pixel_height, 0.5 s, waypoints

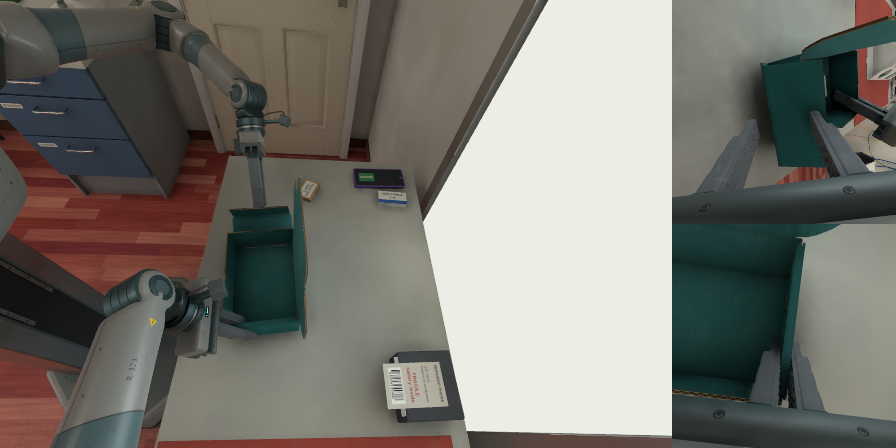R -134 685 172, 46 89 6, 13 -1 -99, 9. L -144 623 473, 13 65 -75, 9 -76 -64, 63. Base. Camera 713, 7 83 56, 100 -8 0

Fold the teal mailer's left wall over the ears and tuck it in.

R248330025500500501497 L255229086515489491500 B500500500
